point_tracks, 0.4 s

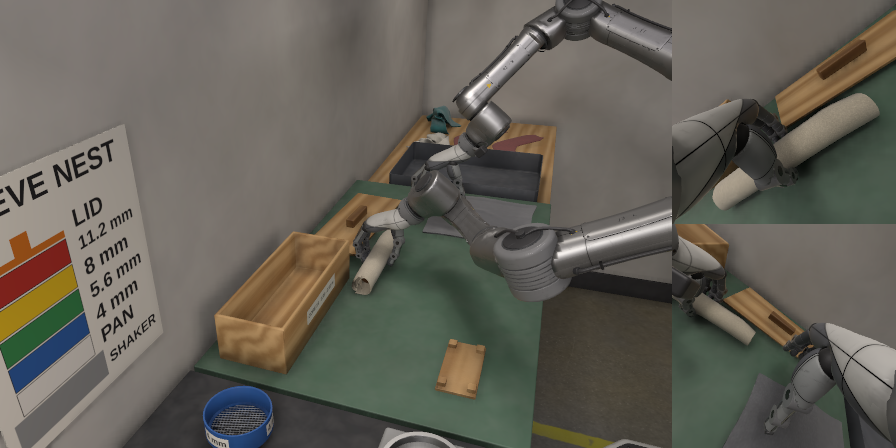R 266 -68 1479, 1 89 45, -93 -16 34, 104, tips 9 -10 133, 25 113 135, 7 113 135, -12 114 131. L 101 77 1372, -9 87 48, 93 24 -28, 41, tips 13 -19 134, 25 -76 135, 7 -76 135, -12 -77 132. Base. Camera 710, -2 -89 -45
0: (441.2, 152.5, 1.425)
1: (462.0, 200.0, 1.458)
2: (414.6, 193.2, 1.500)
3: (0.009, -0.010, 0.133)
4: (0.025, 0.113, 0.135)
5: (0.007, 0.113, 0.135)
6: (-0.012, 0.114, 0.131)
10: (383.4, 211.0, 1.315)
11: (389.2, 258.5, 1.364)
12: (365.2, 251.9, 1.381)
13: (0.013, -0.019, 0.134)
14: (0.025, -0.076, 0.135)
15: (0.007, -0.076, 0.135)
16: (-0.012, -0.077, 0.132)
base: (0.000, 0.000, 0.000)

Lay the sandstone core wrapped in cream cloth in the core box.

0: (441.1, 152.5, 1.425)
1: (461.9, 200.0, 1.458)
2: (414.6, 193.3, 1.500)
3: (0.008, -0.010, 0.133)
4: (0.025, 0.112, 0.135)
10: (383.6, 207.0, 1.310)
11: (386.3, 253.9, 1.361)
12: (368.5, 249.1, 1.373)
13: (0.017, -0.056, 0.123)
14: (0.023, -0.055, 0.129)
15: (0.006, -0.064, 0.131)
16: (-0.012, -0.072, 0.131)
